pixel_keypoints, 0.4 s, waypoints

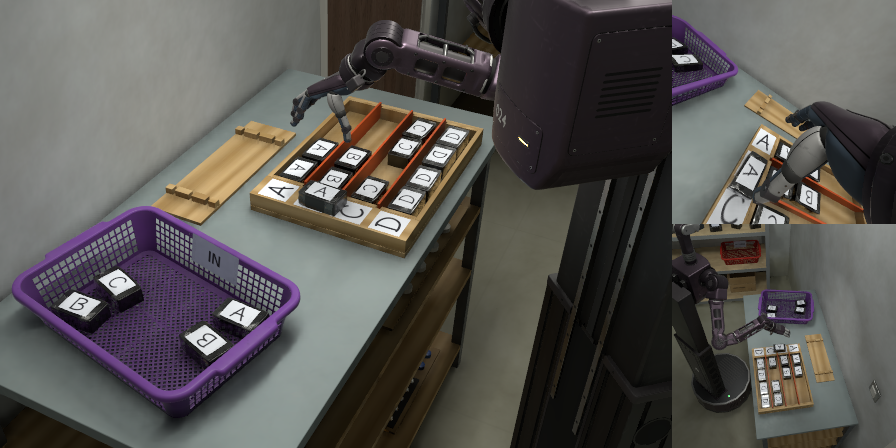R -28 -168 1387, -10 85 52, -86 -33 38, 81, tips 13 -16 101, 17 92 103, 4 95 103, -11 95 100, -24 92 83. Base. Camera 924, 1 -79 -61

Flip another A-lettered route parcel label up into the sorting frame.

R490276508t500500500i500503498m500500500r500500500l500500500 B500500500
